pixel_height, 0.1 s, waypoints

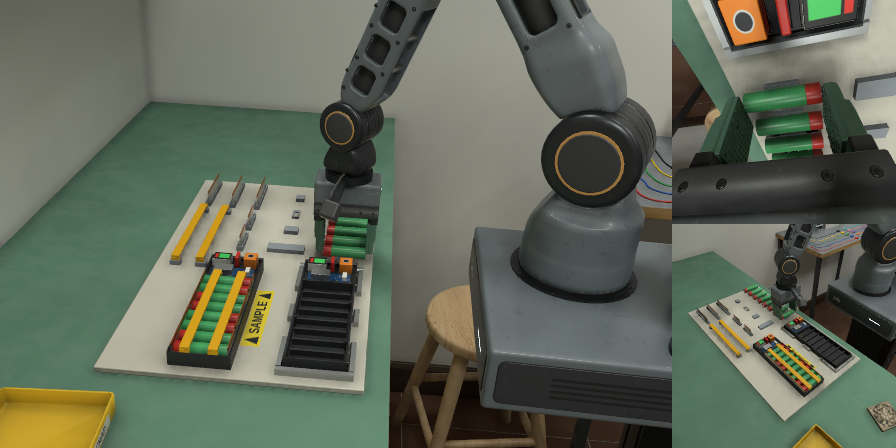R 38 523 982, 0 100 -1, -100 0 8, 64. Base. Camera 559, 2 45 89, 100 -5 0

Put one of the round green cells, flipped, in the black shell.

R344232049501500500490 B500500500
